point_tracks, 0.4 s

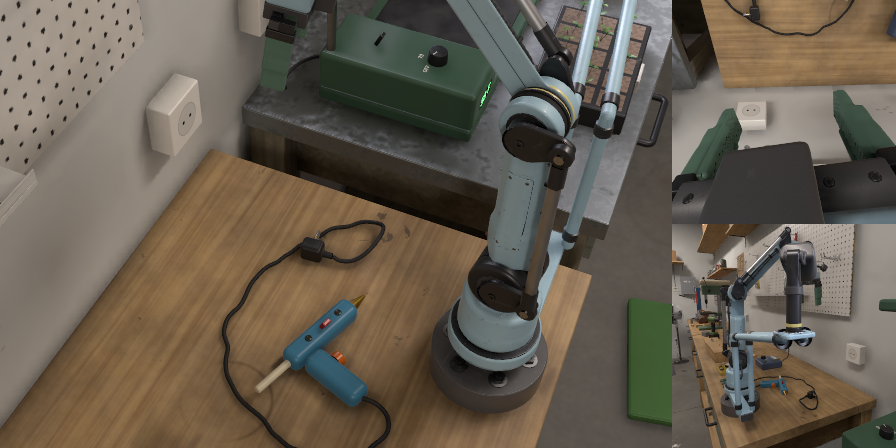R -59 -201 1137, -18 65 74, -21 71 -68, 94. Camera 1146, 2 -66 -75
0: (299.6, -37.3, 1.048)
1: (295.7, 22.3, 1.175)
2: (271.5, 80.0, 1.098)

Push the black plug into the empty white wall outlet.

0: (297.3, -30.0, 1.055)
1: (293.6, 29.5, 1.180)
2: (274.9, 85.3, 1.109)
